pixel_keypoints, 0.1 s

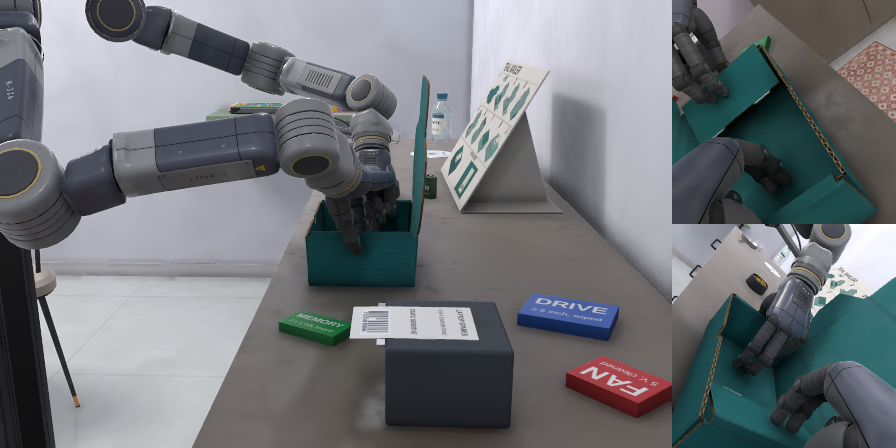R 35 19 985, 22 84 50, 31 -54 78, 29, tips 15 27 123, 24 69 125, 6 72 125, -10 40 63, -21 39 57. L 43 19 1175, 2 96 27, 7 -27 96, 67, tips 15 -6 125, 23 -87 125, 7 -88 125, -10 -40 66, -21 -39 59. Base. Camera 342, -1 -97 -26

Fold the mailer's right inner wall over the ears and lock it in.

R506401510520534500526511500t500502500i500498500m501496500r500500500l500500500 L524415501526510505523536501t500500500i500500500m500495502r500500499l499500500 B500500500
